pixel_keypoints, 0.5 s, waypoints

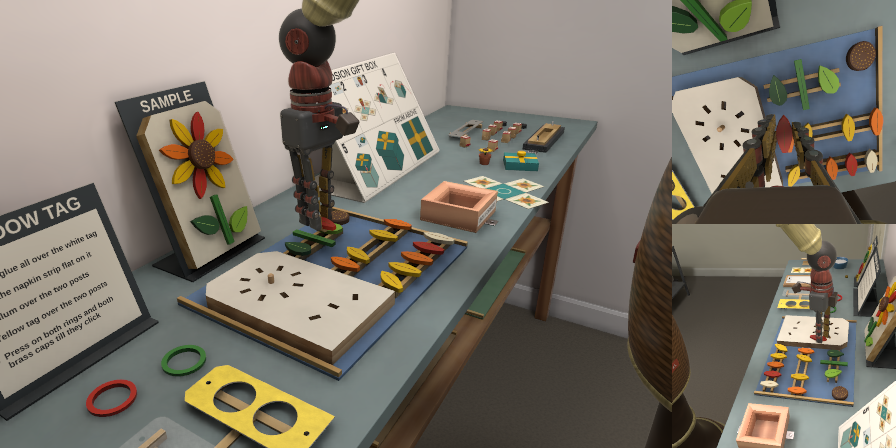R -30 -20 873, 4 90 43, 71 -33 63, 23. Camera 465, -3 -90 -43

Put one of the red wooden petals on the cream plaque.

R413424466411532473430523462
